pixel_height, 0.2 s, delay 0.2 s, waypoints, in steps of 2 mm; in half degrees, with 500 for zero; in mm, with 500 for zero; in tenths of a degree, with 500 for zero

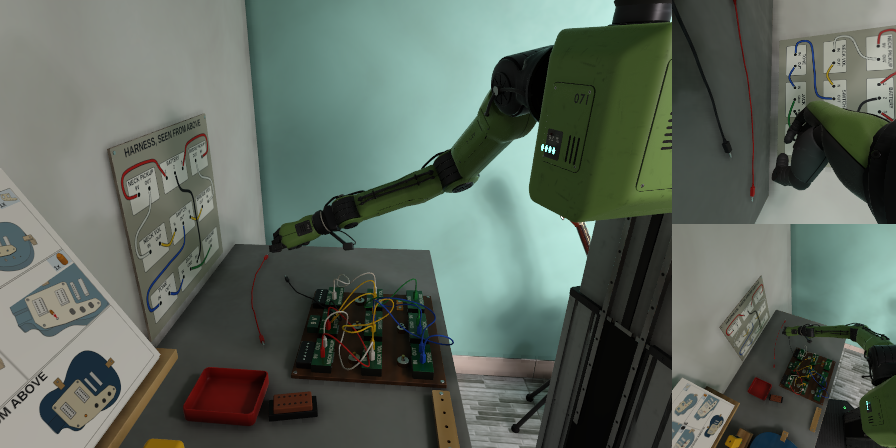R -155 513 1068, -48 64 60, -82 -10 -56, 9, tips 18 29 106, 18 64 107, 6 43 74, -10 40 66. Base. Camera 1412, -1 38 92, 100 2 0

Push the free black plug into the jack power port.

R282252443500500500503t500498500i499502500m500500499r500500500 B500500500
